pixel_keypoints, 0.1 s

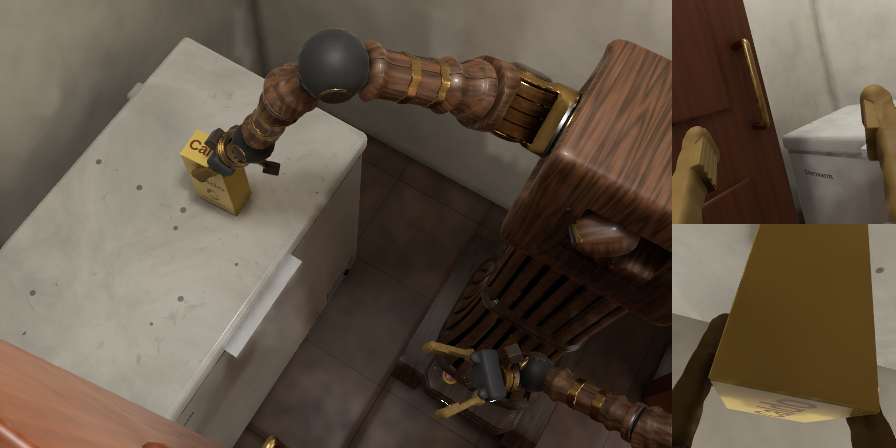R -241 -126 1316, -49 5 87, -49 81 -33, 64. L 177 271 1183, -92 -2 -38, -14 -92 38, 100. Camera 2186, -1 -38 -93

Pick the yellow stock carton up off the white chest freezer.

R398388501388378500365425501 L657724500
